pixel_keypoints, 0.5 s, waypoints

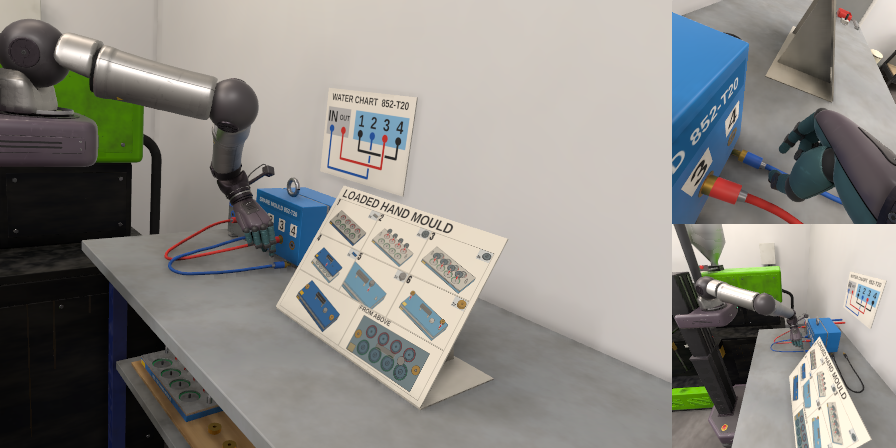R -175 65 1354, 15 90 41, 54 27 -80, 13, tips 15 27 124, 16 67 125, 6 44 74, -10 40 66, -22 39 60. Base. Camera 464, 11 -96 -24

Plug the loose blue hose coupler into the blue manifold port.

R424496512431556512437562512t500500500i500500500m500500501r500500500l500500500 B500500500
